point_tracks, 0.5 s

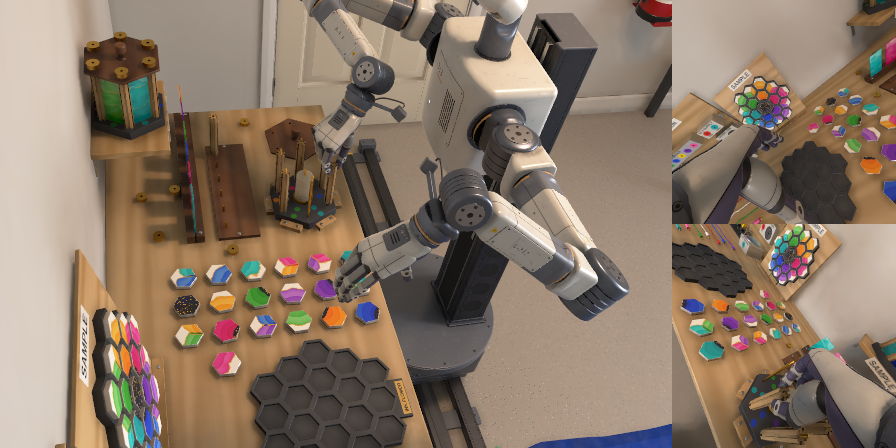R -8 -128 1532, -11 66 74, -73 45 -51, 6, tips 15 32 125, 15 60 125, 7 45 62, -10 43 55, -22 42 50. L 63 92 1129, -11 66 74, 97 -9 22, 96, tips 15 12 123, 21 -106 124, 4 -106 125, -13 -107 122, -28 -104 102. Base. Camera 1197, 11 -66 -74
0: (337.5, 124.6, 1.443)
1: (335.9, 163.4, 1.539)
2: (327.3, 168.3, 1.525)
3: (0.015, 0.032, 0.125)
4: (0.015, 0.060, 0.125)
5: (0.007, 0.045, 0.062)
6: (-0.010, 0.043, 0.055)
7: (-0.022, 0.042, 0.050)
10: (385.0, 231.0, 1.040)
11: (406.6, 275.1, 1.142)
12: (339.1, 282.6, 1.116)
13: (0.015, 0.012, 0.123)
14: (0.021, -0.106, 0.124)
15: (0.004, -0.106, 0.125)
16: (-0.013, -0.107, 0.122)
17: (-0.028, -0.104, 0.102)
base: (0.000, 0.000, 0.000)

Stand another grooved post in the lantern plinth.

0: (336.7, 129.8, 1.452)
1: (335.7, 167.7, 1.549)
2: (326.0, 173.1, 1.534)
3: (0.016, 0.028, 0.125)
4: (0.015, 0.064, 0.126)
6: (-0.010, 0.043, 0.056)
10: (384.9, 231.4, 1.040)
11: (406.5, 275.4, 1.142)
12: (339.0, 282.9, 1.116)
